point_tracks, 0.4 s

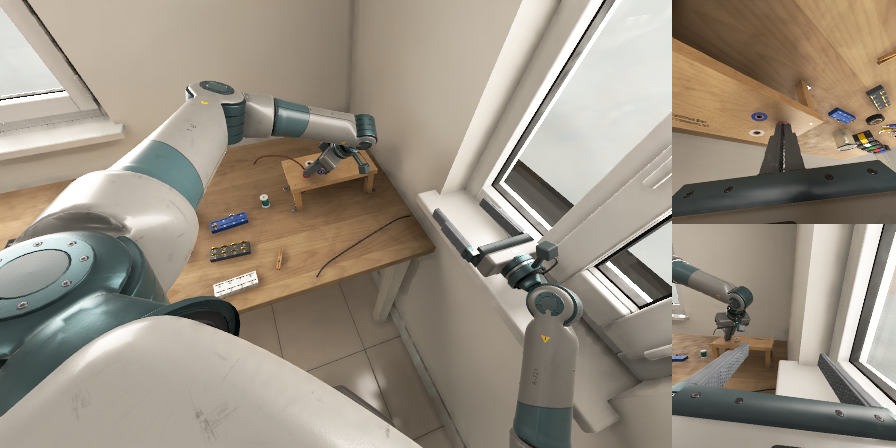R 302 -35 652, -34 -69 64, 94 -21 27, 128. L -89 -171 886, -60 23 77, -43 72 -55, 4. Camera 1490, 0 -62 -79
0: (497.6, 246.1, 0.575)
1: (435.5, 214.8, 0.632)
2: (486.1, 202.7, 0.671)
10: (329.2, 154.6, 0.794)
11: (305.9, 172.5, 0.879)
12: (309.4, 168.0, 0.892)

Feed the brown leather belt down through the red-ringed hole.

0: (497.5, 246.1, 0.575)
1: (435.5, 214.7, 0.632)
2: (486.1, 202.7, 0.672)
10: (329.2, 154.6, 0.793)
11: (304.6, 174.0, 0.874)
12: (310.5, 166.6, 0.896)
